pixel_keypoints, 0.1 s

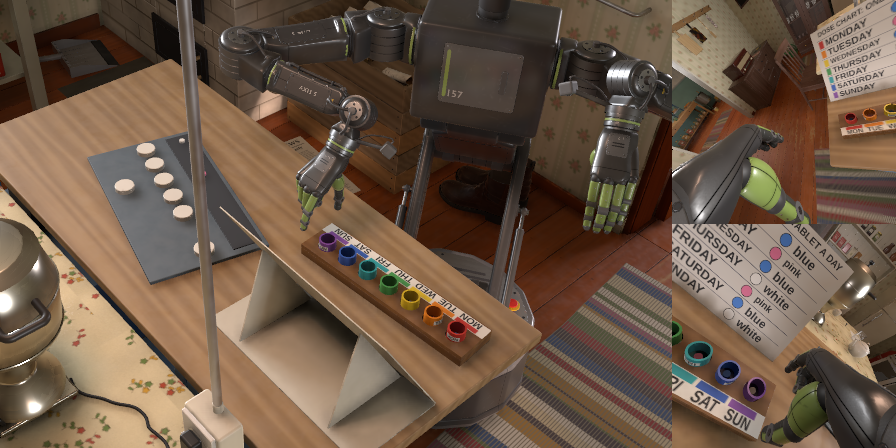R -30 -19 1773, -7 76 65, -70 43 -58, 57, tips 15 -2 124, 15 96 125, 6 44 74, -10 40 66, -21 39 60. L 453 -37 1531, -4 74 67, 26 -64 72, 96, tips 15 12 123, 21 -106 124, 4 -106 125, -13 -107 122, -28 -104 102. Base. Camera 1262, 4 -74 -67

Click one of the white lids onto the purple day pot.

R476413496484472495460495497t500500500i500500500m500499499r500500500l500500500 L771386500
